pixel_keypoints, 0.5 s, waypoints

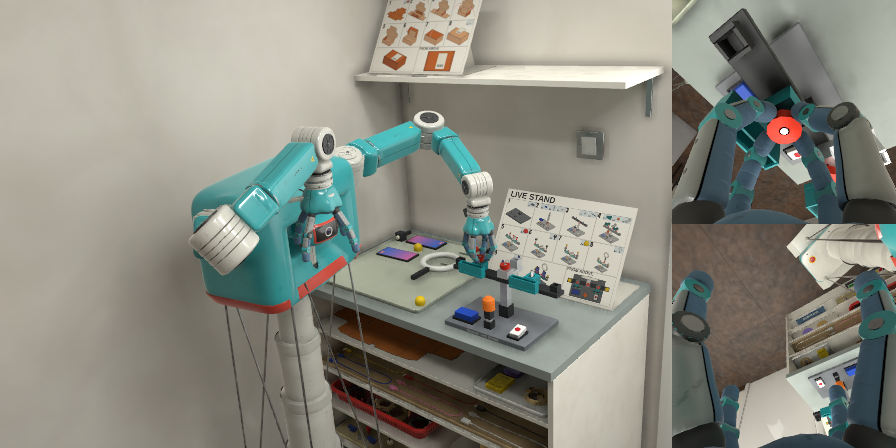R -22 40 1392, 11 93 34, 53 -34 78, 126, tips 0 -73 123, 72 0 123, 0 72 123, -72 0 123. L 412 92 1909, 11 93 34, 58 -34 74, 23, tips 0 17 123, 17 0 123, 0 -19 123, -19 0 123. Base. Camera 961, -11 -93 -34

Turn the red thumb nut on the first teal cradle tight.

R482446500 L640488499645544494637549506t500486493i483500491m500520490r519500491 B500500500
